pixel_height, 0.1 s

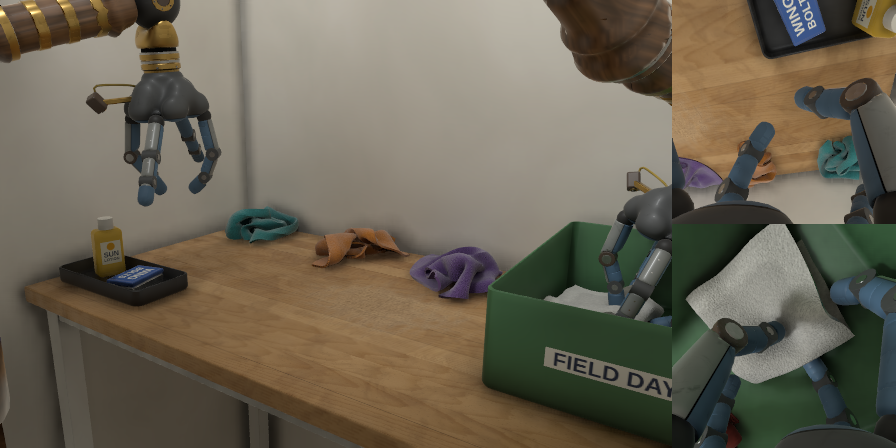R 409 303 734, -28 94 20, 77 34 -53, 35, tips 0 -12 179, 70 0 179, 0 43 180, -90 0 179. L -263 164 918, 4 100 7, -100 4 3, 36, tips 0 28 179, 146 0 158, 0 -28 179, -145 0 158. Base. Camera 339, 0 25 97, 100 0 0

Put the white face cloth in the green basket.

R628303036500500500504t500500500i500500500m500504499r500500500 L176183175500500500501t500500500i500500500m500500500r499500500 B500500500
